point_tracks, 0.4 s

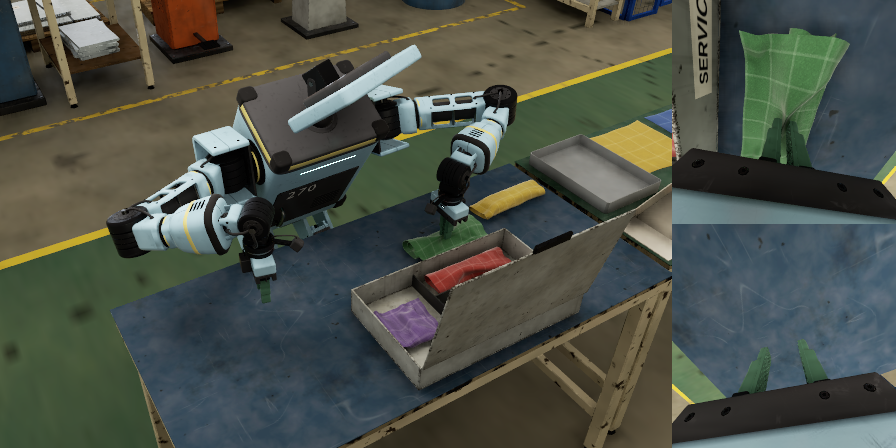R -167 154 1617, 1 80 61, 30 58 -76, 39. L 311 25 1994, 0 77 64, -51 -55 66, 9. Base. Camera 1272, -1 -80 -61
0: (258.6, 249.5, 1.544)
1: (259.8, 281.6, 1.639)
2: (265.4, 298.1, 1.595)
10: (449.1, 198.6, 1.917)
11: (441.4, 229.1, 2.003)
12: (447.6, 234.8, 1.984)
base: (0.000, 0.000, 0.000)

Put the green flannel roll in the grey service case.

0: (258.5, 249.5, 1.544)
1: (259.8, 281.5, 1.639)
2: (265.3, 298.0, 1.595)
10: (450.5, 199.5, 1.913)
11: (441.0, 228.6, 2.004)
12: (450.5, 237.3, 1.975)
